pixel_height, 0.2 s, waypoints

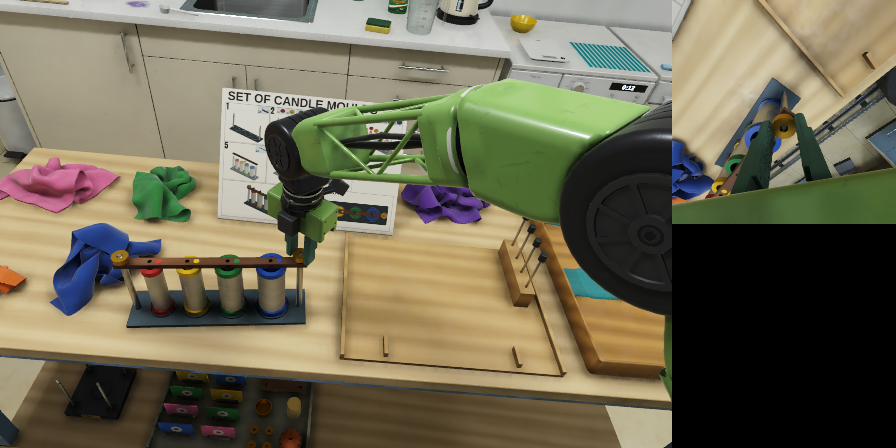R -18 609 559, 0 100 0, 82 0 -57, 27. Base. Camera 760, 5 68 73, 100 -8 0

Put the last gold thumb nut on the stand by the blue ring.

R299257150500540500494 B500500500
